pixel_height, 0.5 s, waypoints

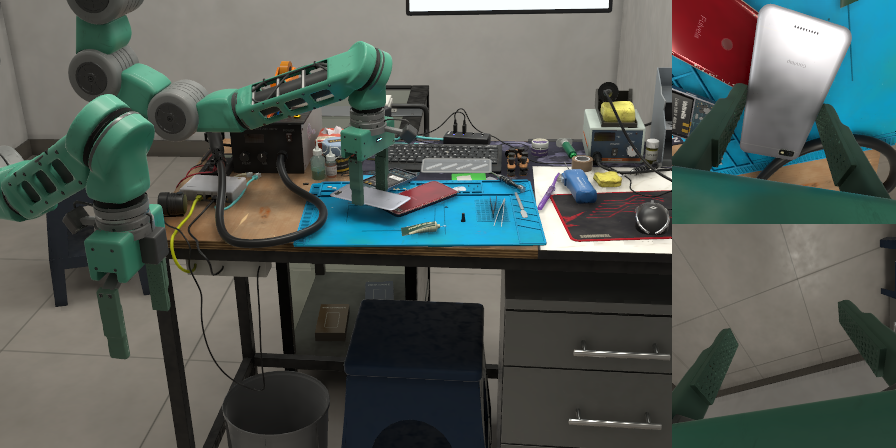R -270 565 960, 0 100 0, 26 0 97, 104. L 32 661 1567, 0 100 0, -59 0 -81, 70. Base. Camera 707, -2 42 91, 100 5 0

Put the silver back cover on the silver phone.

R140322142 L378186048500436500494 B500500500
